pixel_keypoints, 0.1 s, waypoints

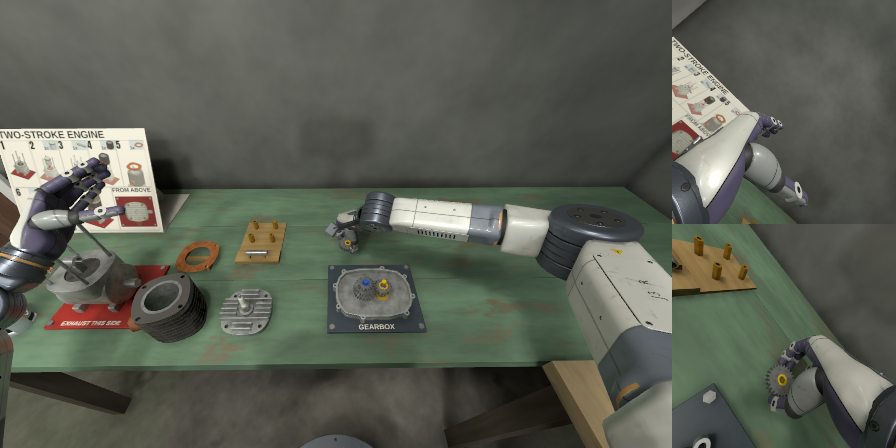R 33 53 718, 0 71 70, -42 -64 65, 47, tips 15 15 124, 23 76 125, 6 77 125, -10 40 63, -21 39 57. L -403 -64 429, 78 -51 36, 62 73 -30, 96, tips 15 12 123, 21 -106 124, 4 -106 125, -13 -107 122, -28 -104 102. Base. Camera 554, 0 -71 -70

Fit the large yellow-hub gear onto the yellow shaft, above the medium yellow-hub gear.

R512475484514531493506512480t502515498i499493500m500494499r500500496l501500497 L185496502 B500500500
